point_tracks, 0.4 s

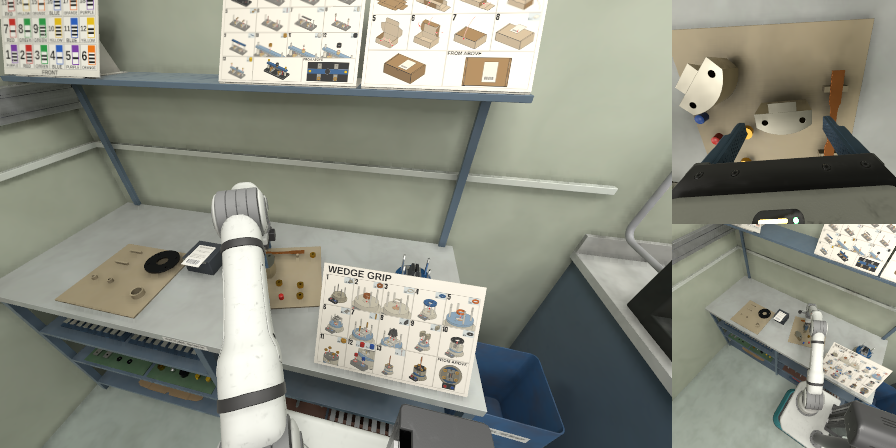R -266 119 1008, 1 82 58, -11 -57 81, 102. Base. Head -77 36. Camera 780, 0 -81 -59
0: (260.5, 229.0, 0.939)
1: (264.1, 265.2, 0.959)
2: (267.5, 243.9, 1.058)
base: (0.000, 0.000, 0.000)
head: (-1.350, 0.625)

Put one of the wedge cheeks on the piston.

0: (261.0, 232.1, 0.946)
1: (264.5, 268.0, 0.966)
2: (267.9, 246.6, 1.065)
